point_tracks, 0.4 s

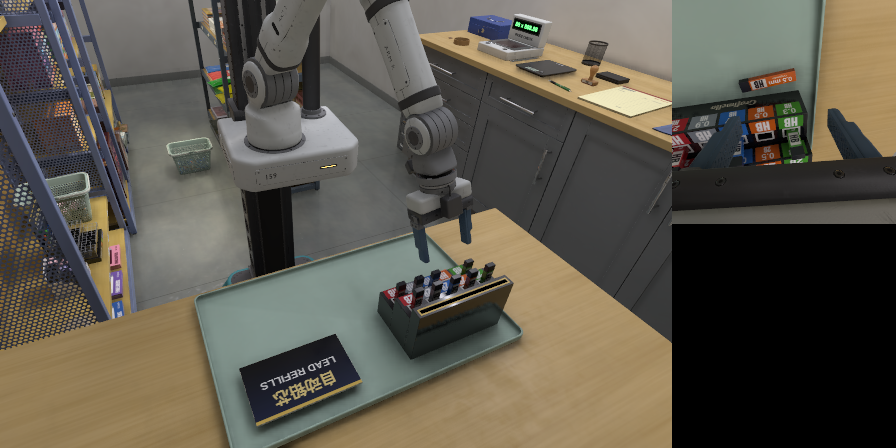R 208 42 781, 22 89 41, 89 -35 28, 86. Base. Camera 1460, 2 -79 -61
0: (436.9, 187.0, 0.732)
1: (421.0, 255.5, 0.766)
2: (466.7, 235.1, 0.796)
base: (0.000, 0.000, 0.000)

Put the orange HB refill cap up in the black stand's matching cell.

0: (444.8, 208.4, 0.738)
1: (410.9, 264.9, 0.794)
2: (454.7, 249.9, 0.831)
